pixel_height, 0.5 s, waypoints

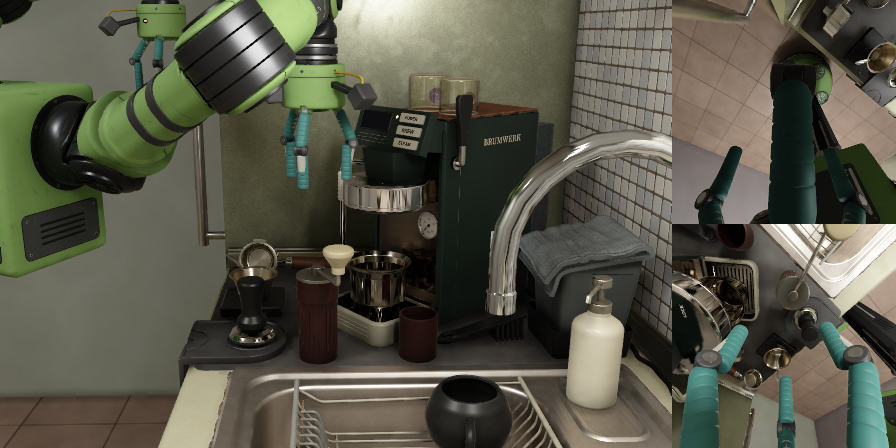R -30 189 936, 0 100 0, -27 0 -96, 76. L -298 105 1275, 0 100 0, 90 0 -44, 102. Camera 439, 0 26 96, 100 0 0

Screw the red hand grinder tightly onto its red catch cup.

R316212205500407500500 L165090334
